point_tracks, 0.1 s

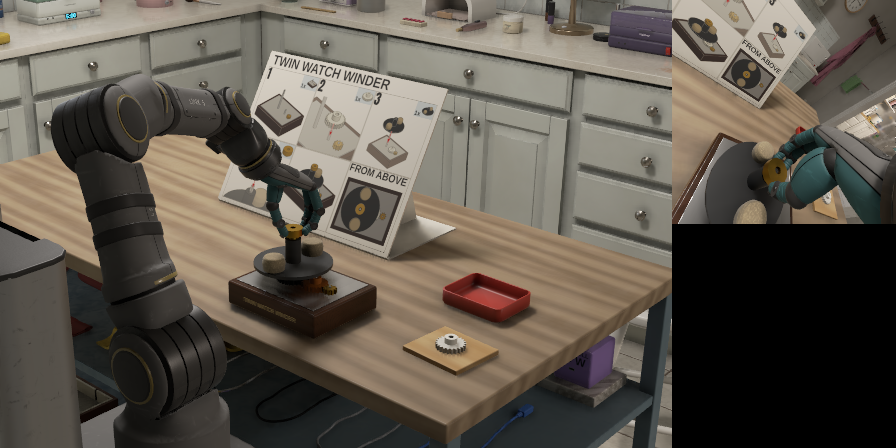R -64 6 1635, 0 93 37, 92 -14 36, 20, tips 8 24 103, 21 57 105, 6 56 105. Base. Camera 732, 0 -93 -37
0: (291.0, 149.9, 1.591)
1: (279.4, 229.1, 1.627)
2: (304.8, 225.2, 1.642)
3: (0.008, 0.024, 0.103)
4: (0.021, 0.057, 0.105)
5: (0.006, 0.056, 0.105)
base: (0.000, 0.000, 0.000)

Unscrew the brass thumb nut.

0: (290.9, 149.8, 1.592)
1: (285.7, 229.5, 1.626)
2: (297.2, 224.6, 1.645)
3: (0.015, 0.042, 0.097)
4: (0.019, 0.047, 0.102)
5: (0.005, 0.049, 0.102)
